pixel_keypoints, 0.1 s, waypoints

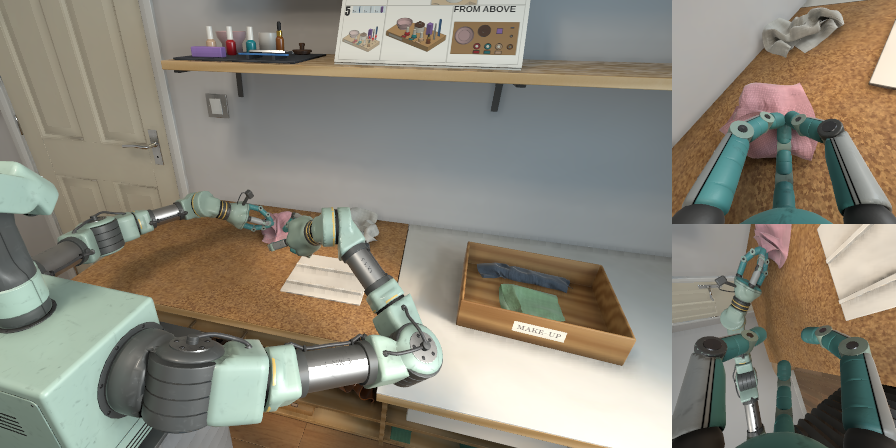R -130 44 951, -55 16 82, -8 97 -25, 46, tips 0 -31 147, 27 16 147, -27 16 147. L -230 -6 1271, 78 22 58, 53 25 -81, 1, tips 0 9 147, 5 -4 147, -9 -5 148. Base. Camera 666, 1 -88 -47

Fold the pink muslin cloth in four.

R472514499450503500447545498t500500500i500500500m500500500 L401481498435496495431493502t500504499i506498500m499499499 B500501500
